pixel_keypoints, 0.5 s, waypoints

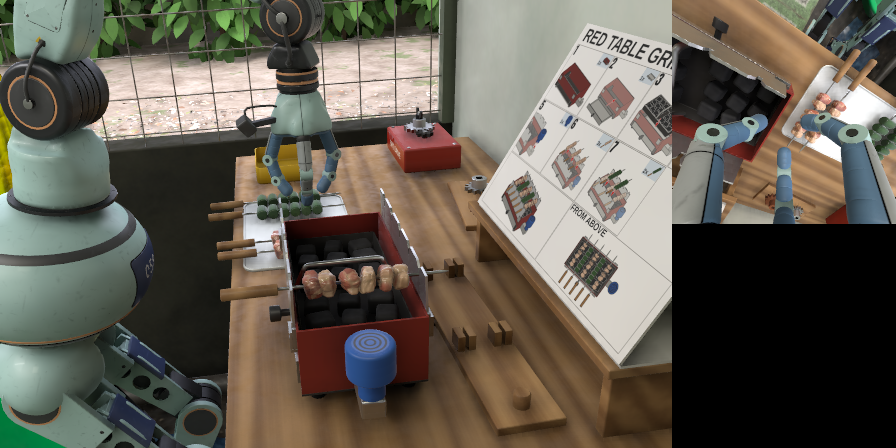R -46 -53 964, 5 91 40, -12 -40 91, 44, tips 0 -30 147, 26 15 147, -26 15 147. Base. Camera 507, -5 -91 -42

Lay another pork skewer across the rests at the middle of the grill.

R455385649461495646459471641t500500500i500500500m500500500
